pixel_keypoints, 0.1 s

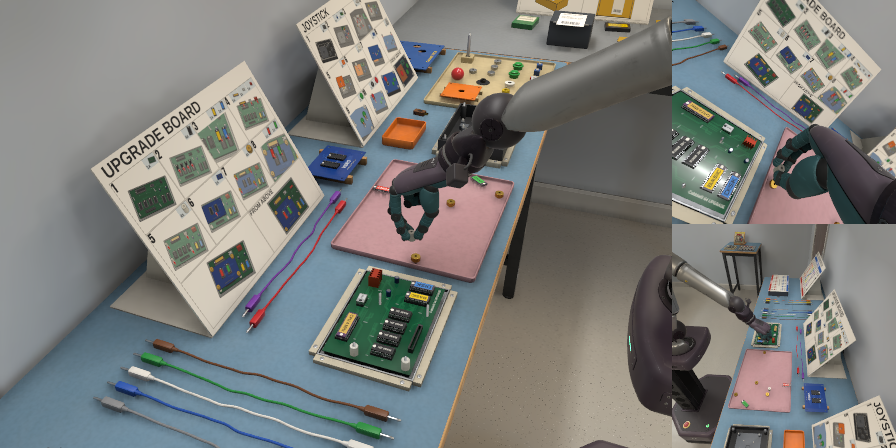R 123 11 1034, 3 82 57, -90 -22 37, 2, tips 15 38 124, 25 55 126, 6 55 126, -10 42 56, -22 42 51. Base. Camera 693, -3 -82 -57

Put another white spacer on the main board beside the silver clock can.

R558447457562548460551544458t501510497i499495498m499496498r500499501l501499500 B500500500
